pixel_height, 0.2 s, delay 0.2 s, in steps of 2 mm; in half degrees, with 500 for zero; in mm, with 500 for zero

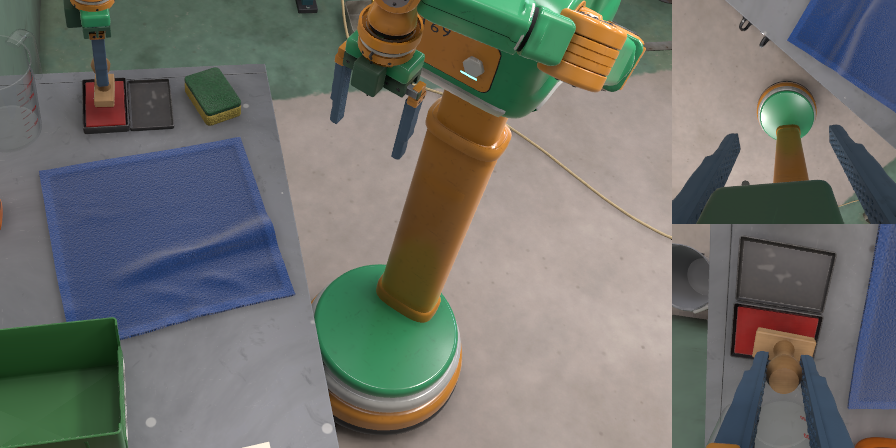R -261 934 935, -3 100 -3, 25 -2 -97, 27. L 125 741 677, 0 100 0, -83 0 56, 80. Camera 1910, 9 81 58, 99 -11 0

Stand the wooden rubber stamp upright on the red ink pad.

R098073478501501501493 L367130584500500500500
